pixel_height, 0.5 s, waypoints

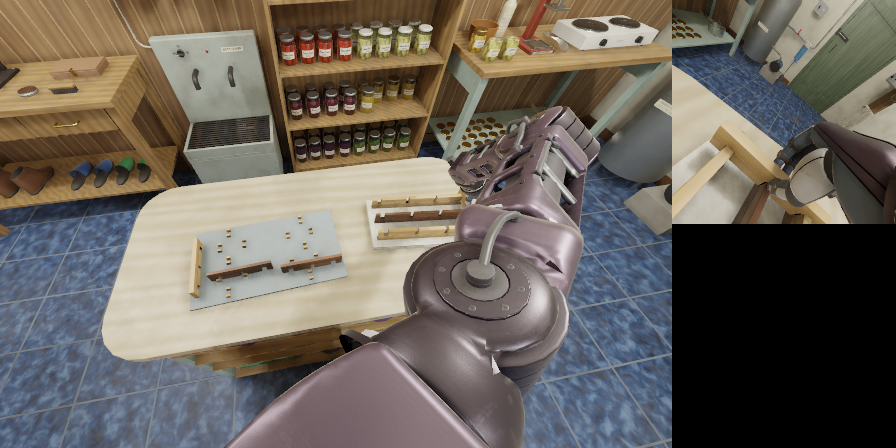R 408 610 491, 1 100 0, 100 -1 8, 8, tips 13 28 104, 20 49 105, 5 49 105, -9 34 49, -17 32 45. Base. Head -44 55. Camera 680, 0 82 58, 100 0 0

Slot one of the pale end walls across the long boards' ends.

R473201091500501503515t500492500i500508500m500509500r500500503l500500502 B500500500 E500500
